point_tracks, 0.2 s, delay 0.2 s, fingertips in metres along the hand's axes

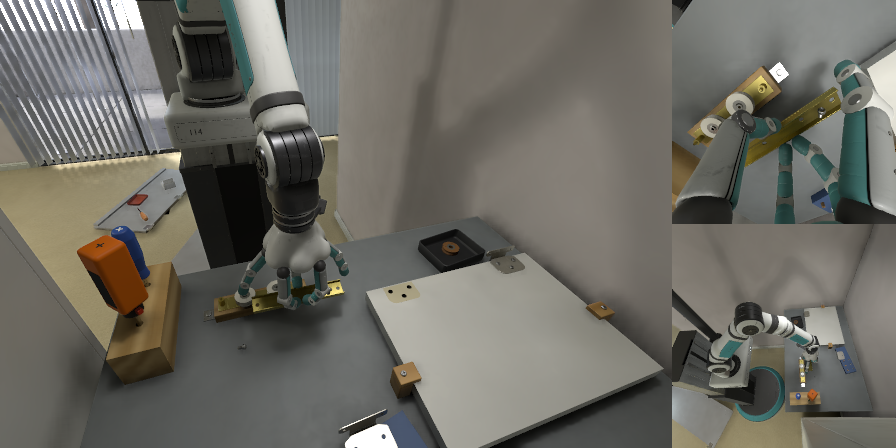R -63 117 545, -2 81 59, 28 57 -77, 22, tips 0 -19 145, 89 -29 145, 9 16 146, -10 17 145, -92 -30 144. Camera 493, 1 -80 -59
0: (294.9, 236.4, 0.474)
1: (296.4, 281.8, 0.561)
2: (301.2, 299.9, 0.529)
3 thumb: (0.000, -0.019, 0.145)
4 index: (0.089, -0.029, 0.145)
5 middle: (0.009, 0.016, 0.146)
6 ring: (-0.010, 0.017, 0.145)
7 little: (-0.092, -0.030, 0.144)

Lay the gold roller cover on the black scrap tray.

0: (348.8, 212.9, 0.509)
1: (343.7, 261.8, 0.590)
2: (348.7, 272.0, 0.569)
3 thumb: (0.000, -0.008, 0.139)
5 middle: (0.011, 0.003, 0.140)
6 ring: (-0.011, 0.005, 0.140)
7 little: (-0.089, -0.029, 0.145)
